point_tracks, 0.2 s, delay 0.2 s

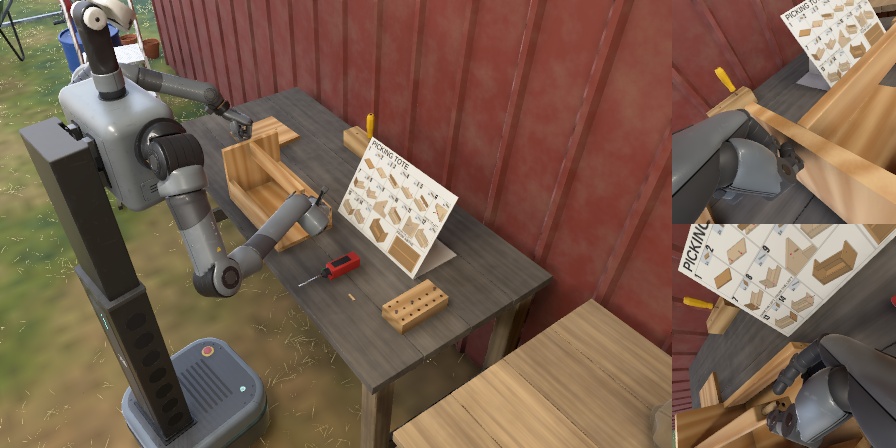R -90 -79 1721, -53 -48 70, 63 33 70, 7, tips 17 30 123, 25 63 125, 6 44 74, -13 40 66. L -338 -296 1995, 5 89 45, -99 12 -12, 0, tips 37 -63 102, 25 -44 64, 6 -40 65, -13 -37 59. Base. Camera 2048, -1 -76 -66
0: (326.5, 215.6, 1.637)
1: (303.9, 196.5, 1.712)
2: (309.6, 199.6, 1.731)
3: (0.017, 0.030, 0.123)
4: (0.025, 0.063, 0.125)
5: (0.006, 0.044, 0.074)
6: (-0.013, 0.040, 0.066)
10: (238.8, 110.6, 1.941)
11: (240.4, 143.0, 1.994)
12: (245.9, 142.5, 1.996)
13: (0.037, -0.063, 0.102)
14: (0.025, -0.044, 0.064)
15: (0.006, -0.040, 0.065)
16: (-0.013, -0.037, 0.059)
base: (0.000, 0.000, 0.000)

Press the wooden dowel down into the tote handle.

0: (331.6, 220.6, 1.620)
1: (308.5, 201.0, 1.694)
2: (314.3, 204.1, 1.714)
3: (0.016, 0.030, 0.123)
4: (0.025, 0.062, 0.125)
5: (0.006, 0.044, 0.075)
6: (-0.013, 0.041, 0.066)
10: (238.7, 110.8, 1.941)
11: (240.3, 143.1, 1.993)
12: (245.8, 142.6, 1.996)
13: (0.036, -0.065, 0.102)
14: (0.025, -0.043, 0.064)
16: (-0.013, -0.037, 0.060)
